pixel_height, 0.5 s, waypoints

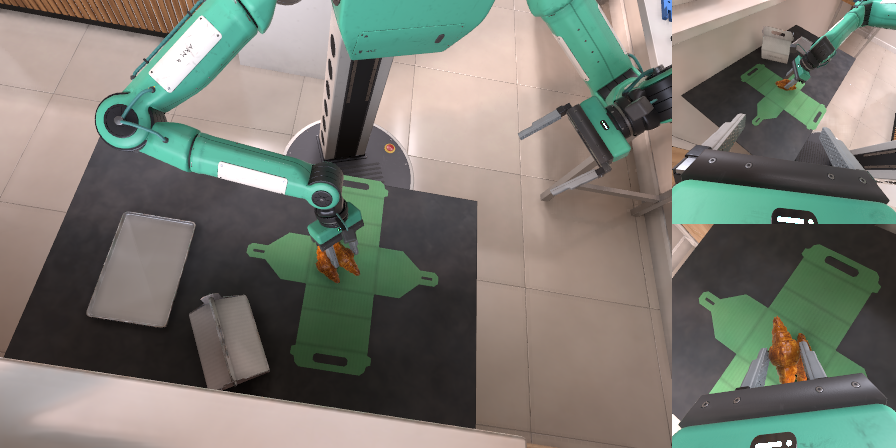R 101 877 273, 28 87 -41, -82 0 -57, 45. L 433 599 377, -72 65 -25, -35 -3 93, 110. Base. Camera 961, 9 93 37, 100 -9 0

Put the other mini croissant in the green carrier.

R363259049499515500499 L541160362500500500500 B500500500
